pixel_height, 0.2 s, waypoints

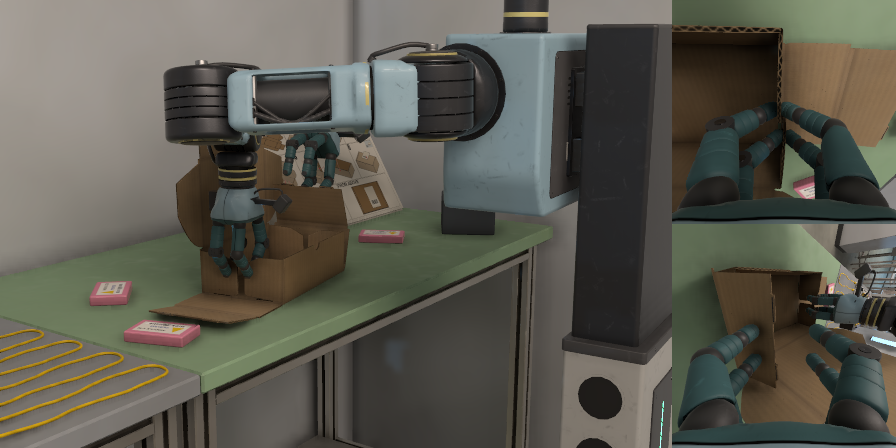R -58 260 1629, -30 69 -66, -29 -72 -63, 51, tips 19 -34 131, 19 34 131, -19 34 131, -19 -35 131. L -155 367 1422, -1 100 0, -42 0 -91, 0, tips 18 2 128, 19 -11 127, -19 -6 131, -19 6 130. Base. Camera 417, 0 20 98, 100 0 0

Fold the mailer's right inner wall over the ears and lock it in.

R317180150501500499480t500512499i500488500m500489500r500512500 L237273043499500499500t500490494i500515493m500534474r500467475 B500500500
